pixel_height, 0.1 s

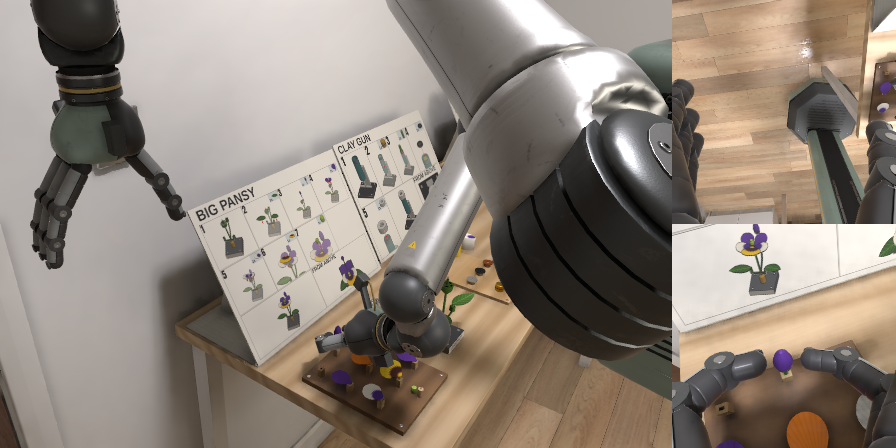R 15 611 780, -53 54 65, 78 1 62, 23, tips 0 -22 129, 23 99 132, 0 19 131, -23 99 132. L -246 288 554, 0 100 0, 74 0 67, 126, tips 0 76 145, 23 -74 147, 0 -74 147, -23 -74 147. Base. Camera 667, 1 45 89, 100 -3 0

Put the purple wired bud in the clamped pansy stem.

R335332056500500500501t500500500i500504496m500501500r500504496 L114225379 B500500500
